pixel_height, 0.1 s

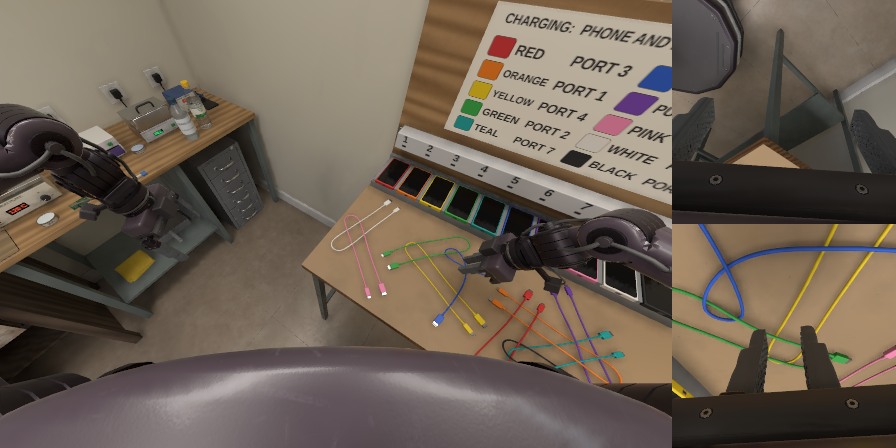R 347 549 250, -30 92 24, -63 1 -78, 26. L -359 460 289, 25 97 3, -13 0 99, 110. Base. Head 0 55. Camera 638, 0 82 57, 100 0 0

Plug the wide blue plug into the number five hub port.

R459274082500463501500 L187233178
